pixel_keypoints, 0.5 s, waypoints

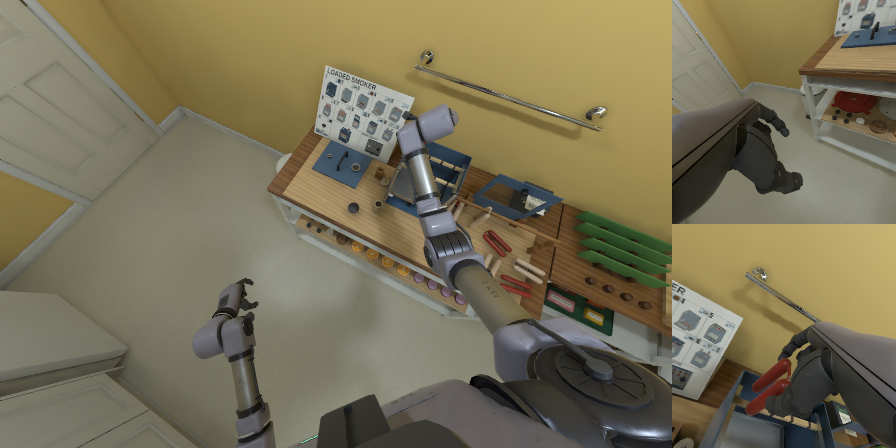R 313 -312 749, 8 14 99, 59 -81 6, 34, tips 15 12 124, 23 77 125, 5 44 67, -12 41 59, -27 39 54. L -291 241 774, 25 25 94, 45 83 -34, 36, tips 15 -11 124, 24 -81 126, 5 -43 74, -11 -40 66, -27 -38 59. Base. Camera 935, 0 -36 -93

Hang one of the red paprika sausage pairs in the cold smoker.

R596347598582385581588372582t501507499i500494499m500499499r500501500l500501499 L391605500418612502414593498t500501500i500500500m500500499r500500499l500500500 B500500500
